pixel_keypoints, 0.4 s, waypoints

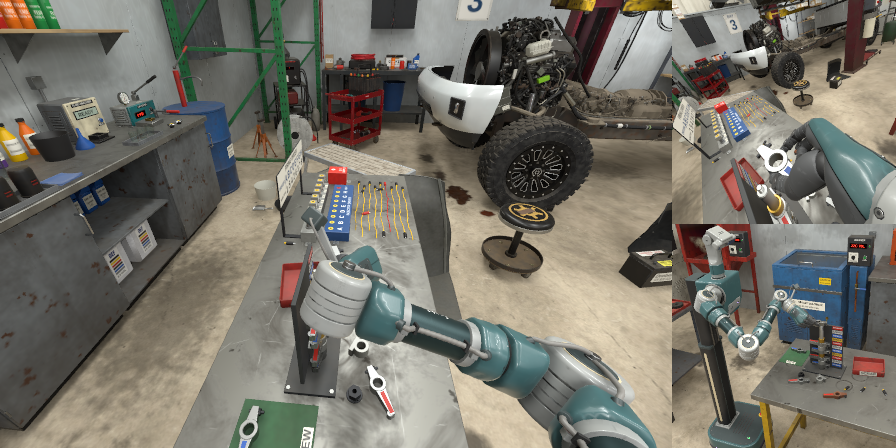R 6 79 576, -40 18 90, 85 -29 43, 18, tips 16 24 124, 17 67 126, 6 45 63, -10 43 56, -22 42 51. Base. Camera 1508, 0 -84 -55

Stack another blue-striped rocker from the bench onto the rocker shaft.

R505555520478565527487559514t504526492i502474491r500500500l500500500 B500500500
